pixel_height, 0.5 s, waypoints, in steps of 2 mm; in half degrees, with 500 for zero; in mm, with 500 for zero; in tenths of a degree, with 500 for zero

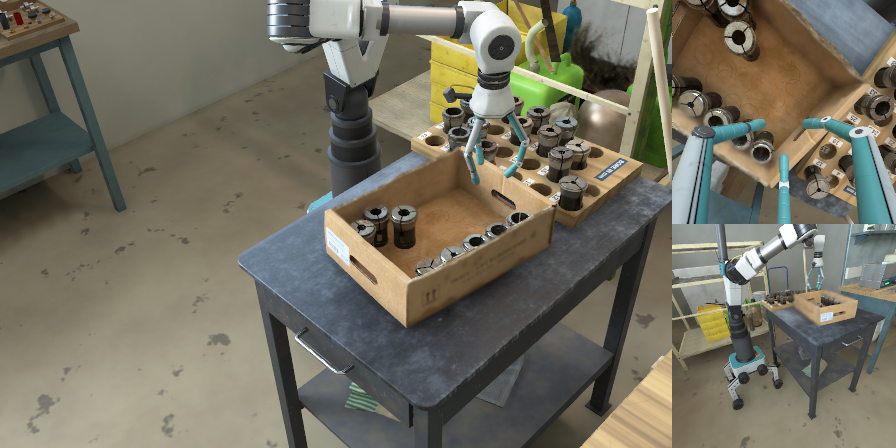R 248 832 1190, 1 100 2, 73 -3 68, 63, tips 0 -38 200, 33 19 200, -32 19 200. Base. Camera 1771, -5 62 78, 100 8 0

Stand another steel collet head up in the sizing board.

R405190460497500501499t500500500i500500500m500500500 B500500500
